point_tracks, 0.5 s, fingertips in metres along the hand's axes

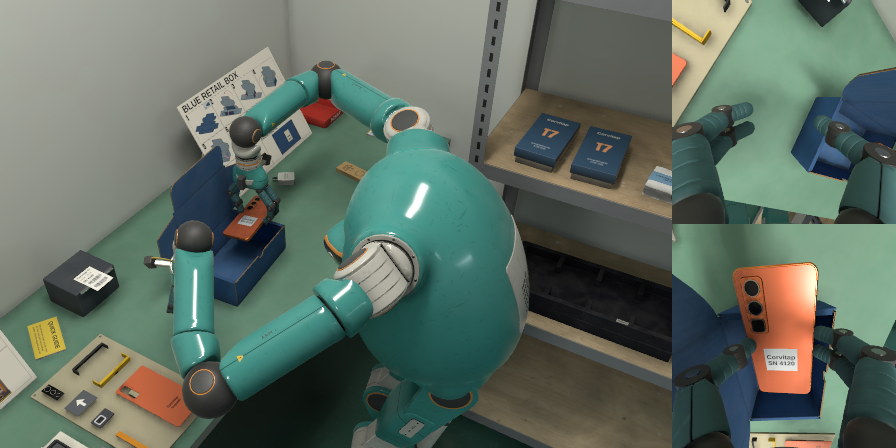R -202 -28 1755, 1 77 64, 90 27 -34, 61, tips 0 -39 143, 12 39 144, -12 39 144. L -339 141 1531, -30 48 82, 3 -86 51, 65, tips 0 41 141, 12 -40 142, -12 -40 142. Base. Camera 1201, -1 -78 -63
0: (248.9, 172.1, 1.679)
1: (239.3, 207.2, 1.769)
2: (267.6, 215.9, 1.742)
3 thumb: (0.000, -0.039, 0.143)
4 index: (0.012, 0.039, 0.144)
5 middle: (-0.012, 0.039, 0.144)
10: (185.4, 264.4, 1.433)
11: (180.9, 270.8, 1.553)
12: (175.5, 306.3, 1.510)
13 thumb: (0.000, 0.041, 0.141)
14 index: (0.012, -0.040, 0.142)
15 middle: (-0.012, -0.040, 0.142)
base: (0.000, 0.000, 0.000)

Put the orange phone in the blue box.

0: (229.8, 204.0, 1.642)
1: (223.4, 239.1, 1.730)
2: (246.7, 246.7, 1.708)
3 thumb: (0.000, -0.025, 0.140)
4 index: (0.012, 0.031, 0.143)
5 middle: (-0.012, 0.029, 0.143)
10: (185.4, 264.5, 1.432)
11: (181.0, 270.8, 1.553)
12: (175.5, 306.4, 1.510)
13 thumb: (0.000, 0.041, 0.140)
